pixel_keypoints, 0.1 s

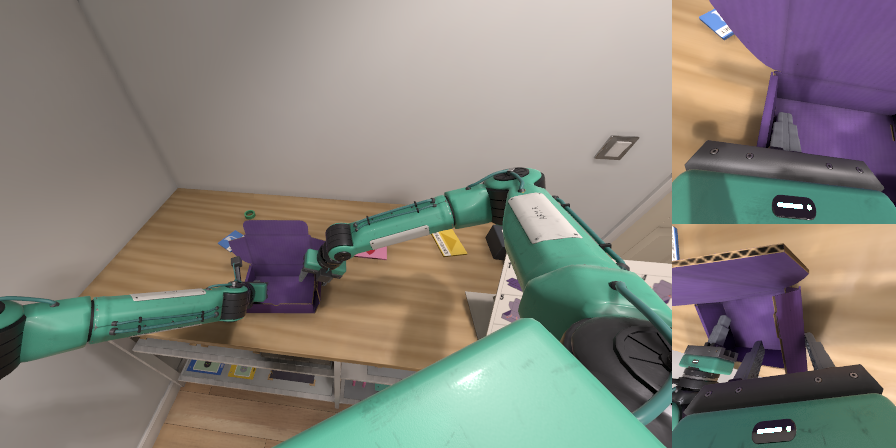R -68 165 764, -38 59 71, 92 25 29, 60. L -257 195 831, -2 2 100, 100 3 2, 0. Base. Head -23 45. Camera 749, 0 -71 -70

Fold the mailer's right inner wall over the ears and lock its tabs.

R475545484455574495478579485 L409608519425590516419590517 B500500500 E501500
